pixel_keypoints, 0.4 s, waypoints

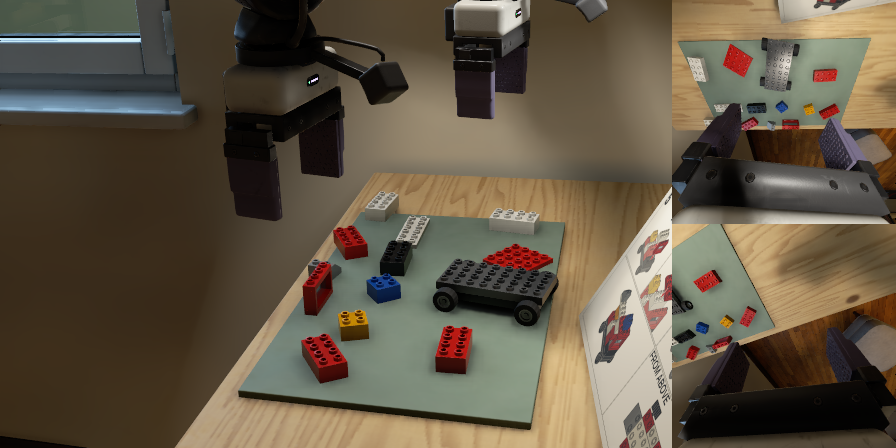R -37 -36 781, 6 92 38, -46 36 -81, 94. L 168 -140 1013, 6 92 38, -46 36 -81, 94. Base. Camera 537, -6 -92 -38

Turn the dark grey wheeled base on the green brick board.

R443219500 L659337567644511572671464557 B500500500
